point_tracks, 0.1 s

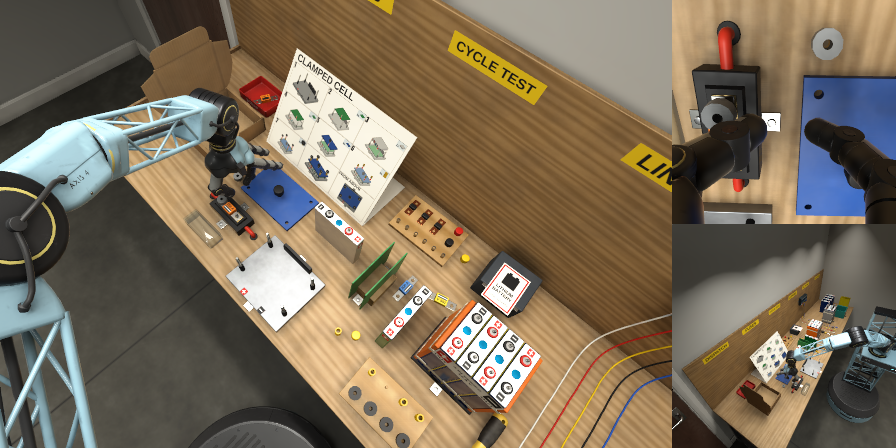R -271 -106 1005, -5 46 89, 72 -60 35, 29, tips 0 -26 175, 30 124 157, 0 27 178, -30 123 158. Base. Camera 1712, 4 -45 -89
0: (227.6, 157.7, 0.898)
1: (229.5, 189.6, 0.996)
2: (243.9, 179.5, 1.013)
3: (0.000, -0.026, 0.175)
4: (0.030, 0.124, 0.157)
5: (0.000, 0.027, 0.178)
6: (-0.030, 0.123, 0.158)
base: (0.000, 0.000, 0.000)

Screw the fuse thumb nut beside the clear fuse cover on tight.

0: (225.8, 162.7, 0.892)
1: (228.1, 194.4, 0.990)
2: (242.7, 183.9, 1.007)
3: (0.000, -0.028, 0.175)
6: (-0.030, 0.126, 0.156)
